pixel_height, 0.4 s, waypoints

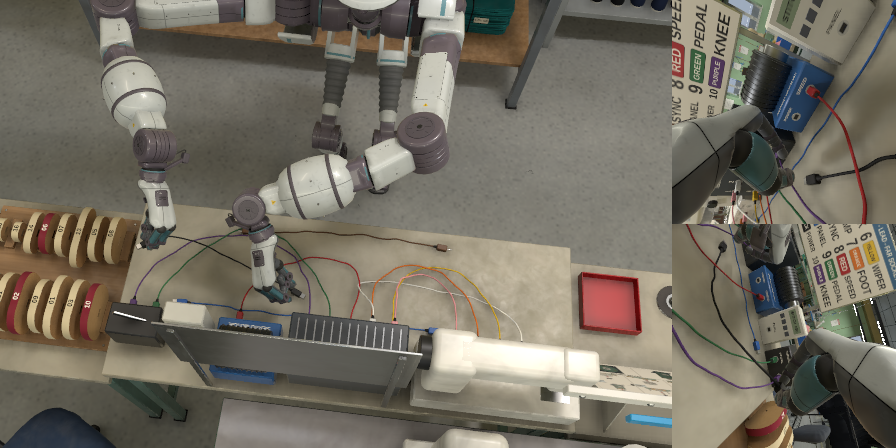R -460 1626 709, -48 81 -34, 46 -10 -88, 2, tips 20 42 154, 24 74 155, 9 55 83. L -101 1684 595, 56 81 -18, 16 10 98, 8, tips 22 -38 153, 24 -79 155, 9 -54 93. Base. Camera 1757, 1 91 42, 100 -1 0

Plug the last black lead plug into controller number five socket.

R148239132500500500498t501506499i500495499m500500499 L292286042501531501500t500500500m500500500 B500500500
